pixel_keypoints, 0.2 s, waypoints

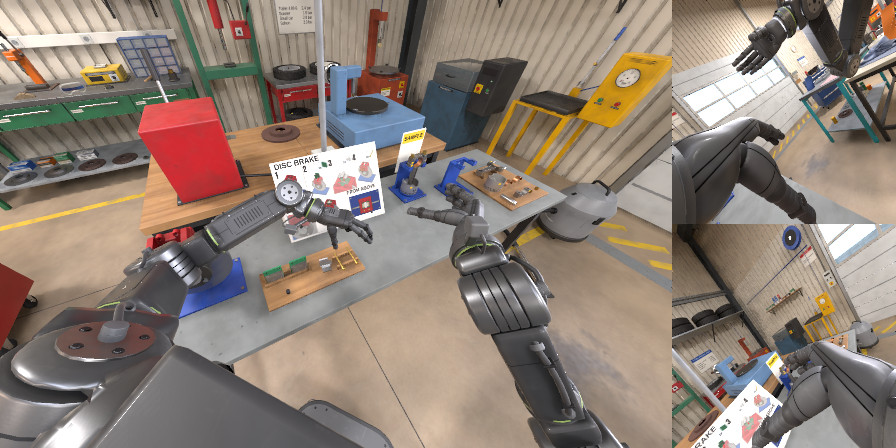R 177 -44 412, -51 -44 74, 84 -45 31, 81, tips 13 -10 103, 18 89 104, 3 90 105, -11 90 102, -24 88 86. L 42 50 594, 44 75 50, -87 23 43, 81, tips 13 11 103, 20 -89 104, 5 -89 105, -8 -34 55, -18 -33 50. Base. Camera 1458, 0 -69 -72

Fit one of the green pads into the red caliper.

R663507500575480500613446500 L486500545488537580514556552t500500500r500500500l500500501 B500500500
